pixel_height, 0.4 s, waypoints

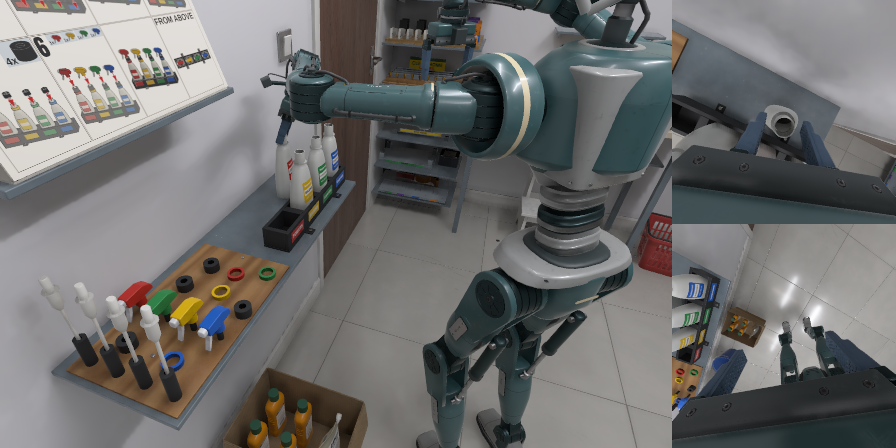R 288 256 1081, 0 100 0, 94 0 33, 110. L -149 426 1067, -35 93 3, 12 1 99, 48. Base. Camera 611, 0 56 83, 100 -1 0

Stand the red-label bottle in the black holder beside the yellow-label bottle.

L282135185500500500468 B500500500
